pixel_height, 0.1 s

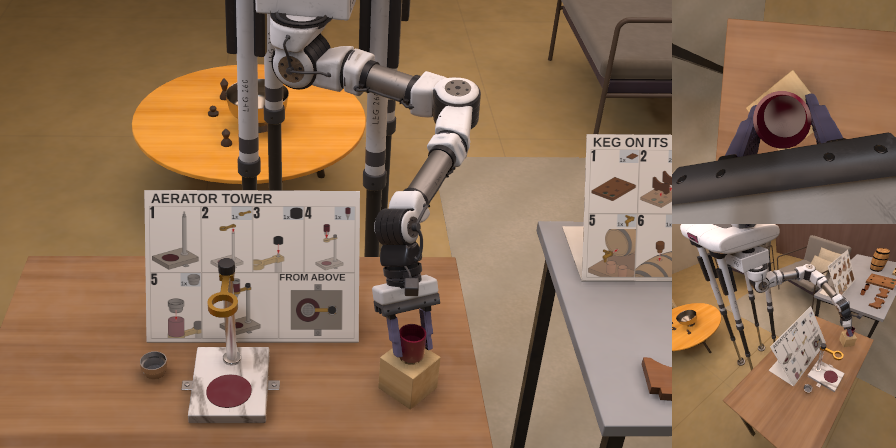R 163 1203 1286, 16 89 -43, -94 0 -35, 49. Base. Camera 1314, 1 59 81, 100 -2 0

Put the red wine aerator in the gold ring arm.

R413329151500500500490 B500500500
